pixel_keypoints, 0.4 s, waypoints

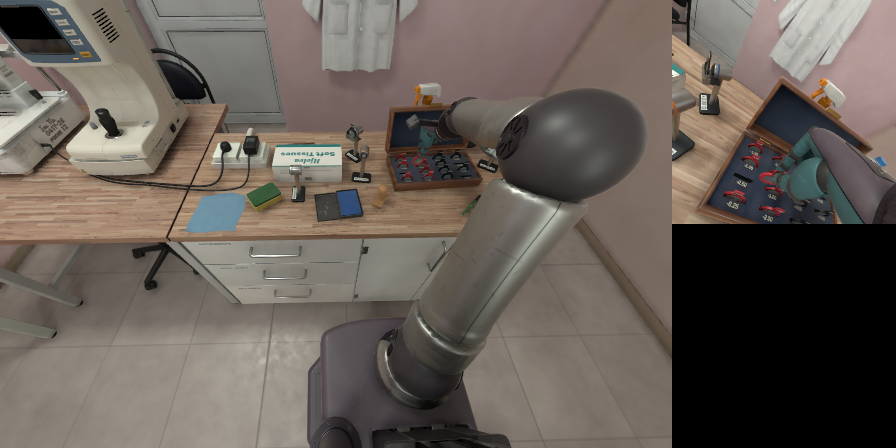R 268 -227 763, -1 51 86, 3 -86 51, 0, tips 15 39 125, 17 52 126, 6 44 66, -9 41 60, -21 40 54. Base. Head -3 54. Camera 606, 0 -58 -81

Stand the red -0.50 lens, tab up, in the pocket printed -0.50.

R583354535572405531571398530t501508498i501494498m500500500r500500500l500500500 B500500500
